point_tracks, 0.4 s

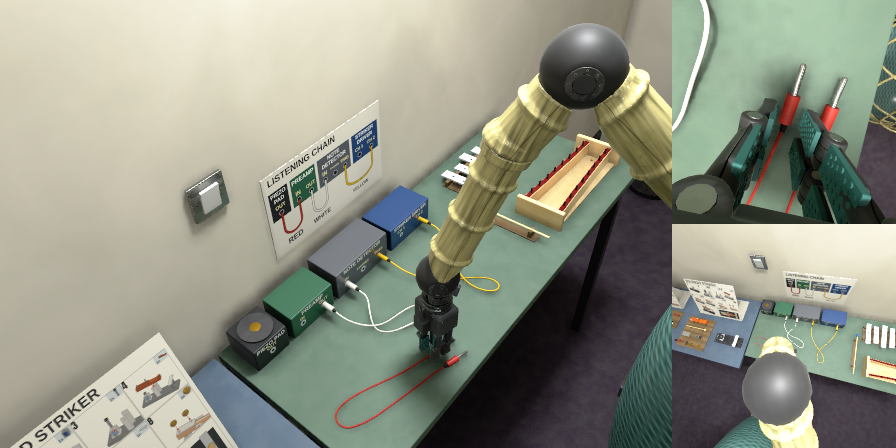R 219 269 1309, 9 73 67, 56 53 -64, 24. Camera 1133, -9 -74 -67
0: (435.3, 310.1, 1.228)
1: (427.2, 338.0, 1.323)
2: (440.3, 351.0, 1.295)

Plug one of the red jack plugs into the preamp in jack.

0: (435.3, 315.2, 1.238)
1: (427.3, 342.5, 1.333)
2: (440.3, 355.4, 1.305)
